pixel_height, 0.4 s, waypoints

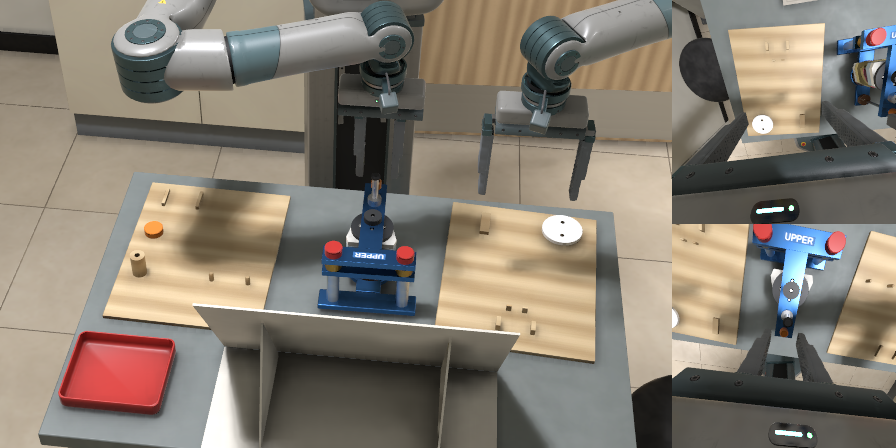R 82 1177 1356, -1 100 0, -100 -1 8, 44. L 311 1149 1281, 0 100 0, -100 0 9, 128. Base. Camera 1342, 1 69 72, 100 -1 0

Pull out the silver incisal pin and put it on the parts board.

R375181133500501499500 L527185194 B500500500
